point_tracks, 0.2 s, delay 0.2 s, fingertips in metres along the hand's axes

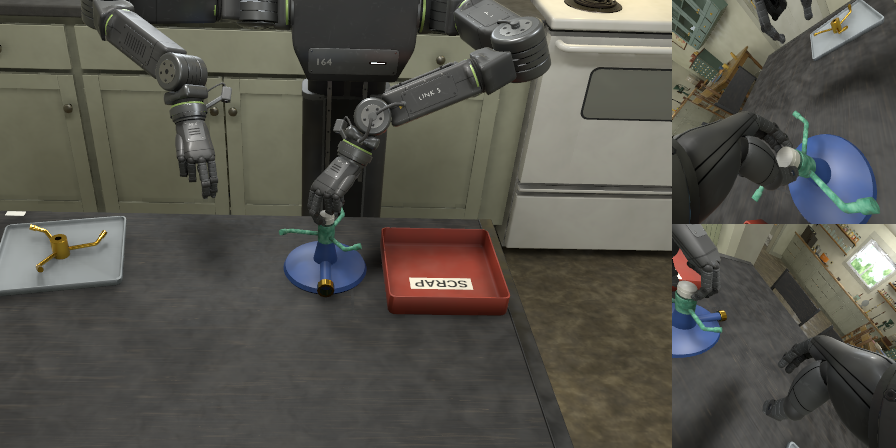R -236 -72 1285, -4 83 56, 33 54 -78, 46, tips 13 10 104, 20 68 105, 5 69 105, -8 34 55, -17 33 50. L -17 -17 1330, -2 82 57, 73 -38 57, 20, tips 11 -23 104, 20 -56 105, 5 -57 104, -8 -34 50, -18 -34 44. Base. Camera 1608, 4 -83 -56
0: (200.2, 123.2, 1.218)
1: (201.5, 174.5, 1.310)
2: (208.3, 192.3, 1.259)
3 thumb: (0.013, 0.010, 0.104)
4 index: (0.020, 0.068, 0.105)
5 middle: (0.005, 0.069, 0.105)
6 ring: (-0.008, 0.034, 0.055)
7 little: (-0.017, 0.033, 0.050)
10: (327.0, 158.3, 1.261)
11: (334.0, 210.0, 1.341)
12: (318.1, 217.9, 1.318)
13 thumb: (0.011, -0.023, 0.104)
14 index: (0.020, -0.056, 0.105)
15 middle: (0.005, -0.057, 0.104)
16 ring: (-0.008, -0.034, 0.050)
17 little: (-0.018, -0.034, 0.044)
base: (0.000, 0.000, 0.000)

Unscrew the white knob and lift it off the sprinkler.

0: (200.4, 123.2, 1.219)
1: (201.7, 174.4, 1.312)
2: (208.6, 192.3, 1.261)
4 index: (0.020, 0.067, 0.106)
6 ring: (-0.008, 0.034, 0.056)
10: (327.2, 157.9, 1.261)
11: (324.4, 210.0, 1.340)
12: (326.7, 217.6, 1.319)
13 thumb: (0.015, -0.036, 0.101)
14 index: (0.019, -0.048, 0.103)
15 middle: (0.005, -0.050, 0.102)
16 ring: (-0.008, -0.035, 0.047)
17 little: (-0.018, -0.035, 0.043)
